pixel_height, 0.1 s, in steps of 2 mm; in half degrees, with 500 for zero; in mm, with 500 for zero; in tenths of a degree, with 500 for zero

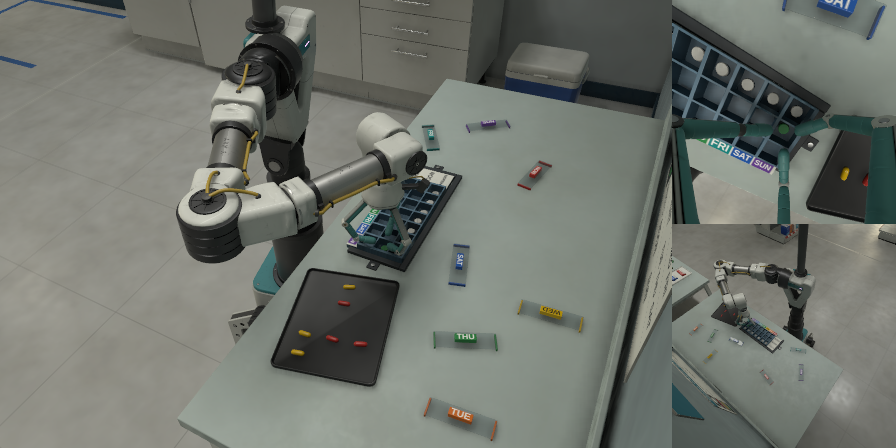R 45 885 876, 0 100 0, -47 0 -88, 32, tips 0 -23 169, 19 11 168, -19 11 168. Base. Camera 1744, -5 68 74, 100 7 0

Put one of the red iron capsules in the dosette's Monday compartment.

R375252440500495500496t500502499i498499500m501500500 B500500500
